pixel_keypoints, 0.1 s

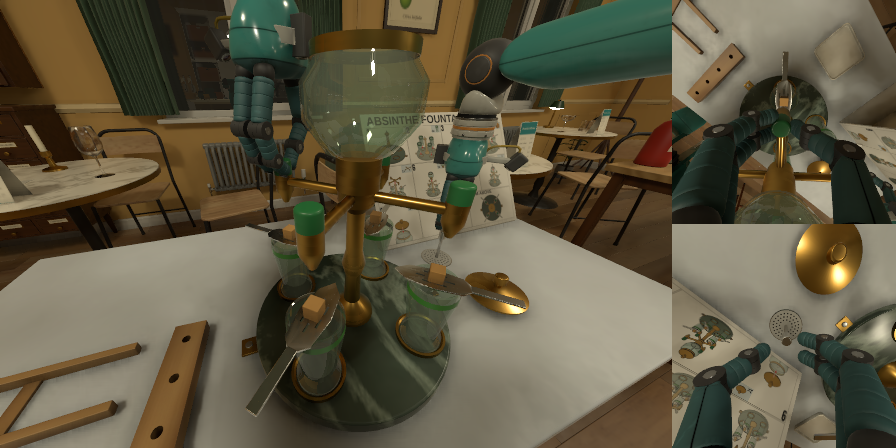R 215 -12 432, 0 87 50, -44 45 -78, 30, tips 0 -24 145, 12 23 147, -12 23 147. L -65 -79 277, -2 87 49, 44 -43 79, 11, tips 0 14 144, 12 -14 145, -12 -14 146. Base. Head 1 30. Camera 302, 0 -87 -50

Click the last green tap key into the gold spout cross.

R627395502610480506609499496t500500500i500500500m500500500 L438233515452411494443416525t500483492i500512496m500516494 B500500500 E501500
